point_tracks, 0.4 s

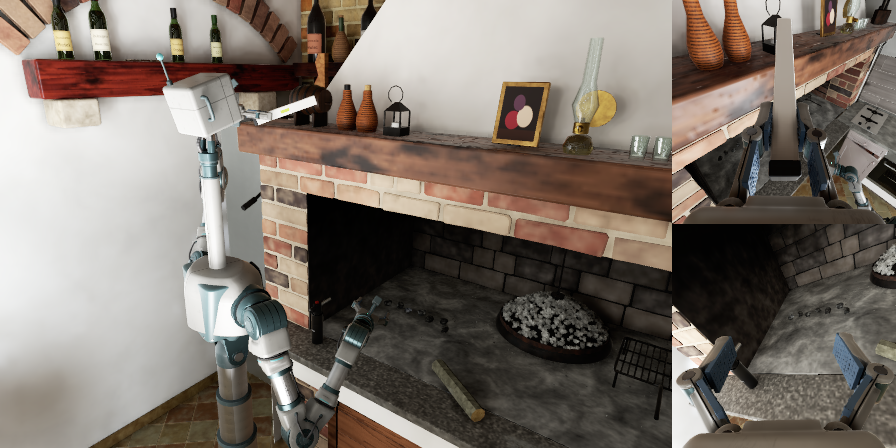R 133 295 1570, 32 -23 92, 87 46 -19, 96. L -230 -366 1504, 99 8 13, 10 32 -94, 21. Base. Camera 1177, 0 -95 -32
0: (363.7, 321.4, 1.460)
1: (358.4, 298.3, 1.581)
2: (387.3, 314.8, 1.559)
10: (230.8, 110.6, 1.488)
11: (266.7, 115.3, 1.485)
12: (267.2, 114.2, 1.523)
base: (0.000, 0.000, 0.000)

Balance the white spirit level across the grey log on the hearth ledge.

0: (363.0, 320.7, 1.463)
1: (357.7, 297.8, 1.584)
2: (386.6, 314.2, 1.562)
10: (230.0, 110.6, 1.493)
11: (265.9, 114.9, 1.499)
12: (266.2, 114.4, 1.518)
base: (-0.010, -0.047, -0.008)
